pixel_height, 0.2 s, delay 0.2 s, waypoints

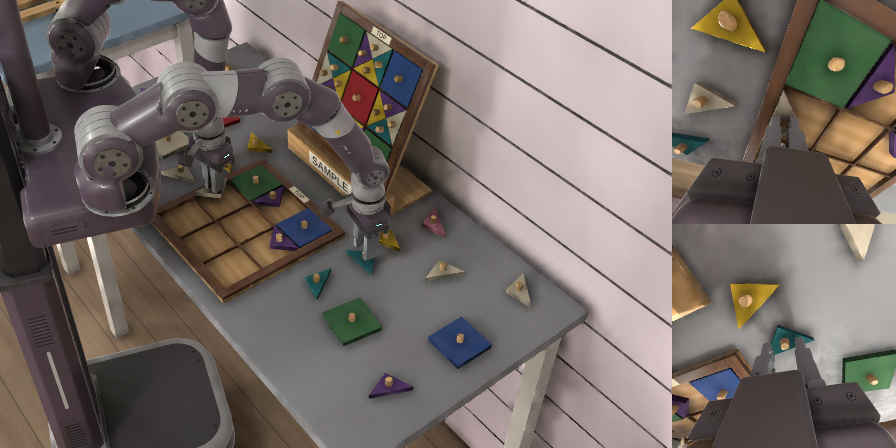R 77 1346 1330, 0 100 0, 44 0 -90, 32. L -261 1343 1525, -1 100 0, 76 1 -65, 13. Base. Camera 1389, 1 69 72, 100 -1 0

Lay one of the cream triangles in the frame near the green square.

R364251028500500500500 L214186035500500500487 B500500500
